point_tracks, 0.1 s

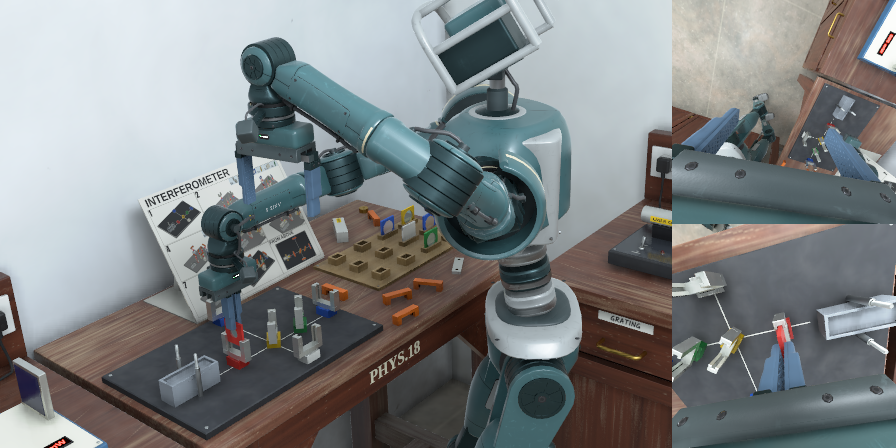R -200 191 1831, 6 92 38, -67 32 -67, 4. L -82 -34 1391, 6 93 37, -82 -17 54, 110. Base. Camera 1824, -7 -92 -38
0: (226.0, 265.4, 1.785)
1: (236.9, 318.6, 1.839)
2: (227.9, 323.3, 1.823)
10: (272.7, 122.0, 1.346)
11: (245.9, 193.6, 1.426)
12: (315.1, 207.0, 1.355)
base: (0.000, 0.000, 0.000)

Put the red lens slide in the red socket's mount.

0: (226.3, 268.2, 1.787)
1: (236.6, 321.6, 1.840)
2: (228.9, 325.6, 1.826)
